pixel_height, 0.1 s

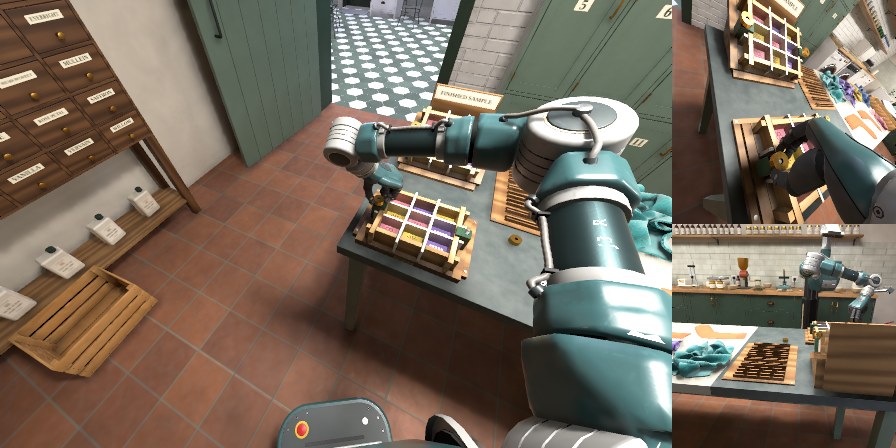R 113 465 462, 1 100 -1, 95 -1 32, 21, tips 15 28 124, 23 65 125, 6 64 126, -10 43 56, -22 42 51. Base. Camera 556, 0 78 63, 100 0 0

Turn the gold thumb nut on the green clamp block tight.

R378197090500497500485t500504499i500498499m500498499r500500500l500500500 B500500500
